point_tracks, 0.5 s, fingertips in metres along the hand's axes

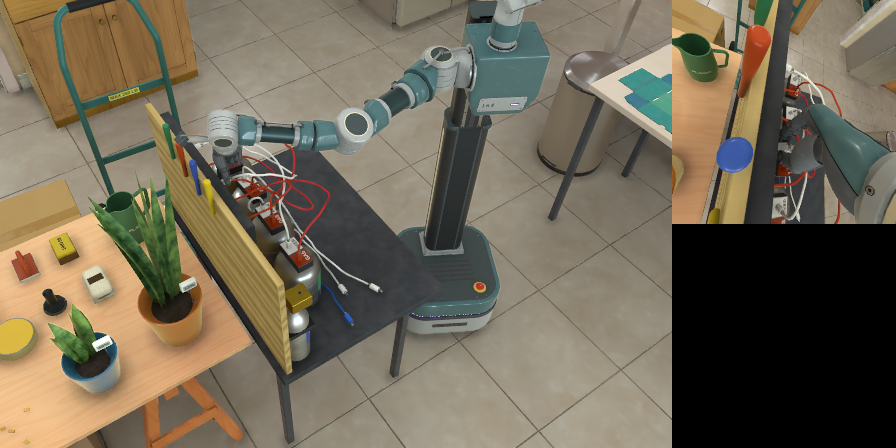R -295 -120 1727, 2 82 57, -18 -56 81, 9, tips 8 35 124, 25 55 127, 7 63 127, -10 43 56, -22 42 51. Base. Camera 2334, 1 -64 -77
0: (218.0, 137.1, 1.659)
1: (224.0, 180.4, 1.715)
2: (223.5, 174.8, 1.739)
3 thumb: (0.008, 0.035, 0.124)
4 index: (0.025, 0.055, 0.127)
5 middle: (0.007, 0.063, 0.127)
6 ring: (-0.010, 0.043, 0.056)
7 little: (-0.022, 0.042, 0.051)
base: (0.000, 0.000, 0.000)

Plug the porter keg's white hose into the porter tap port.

0: (215.8, 139.8, 1.648)
1: (221.8, 182.4, 1.709)
2: (221.5, 178.6, 1.725)
3 thumb: (0.019, 0.069, 0.107)
4 index: (0.019, 0.033, 0.117)
5 middle: (0.005, 0.042, 0.117)
6 ring: (-0.010, 0.043, 0.055)
7 little: (-0.021, 0.042, 0.051)
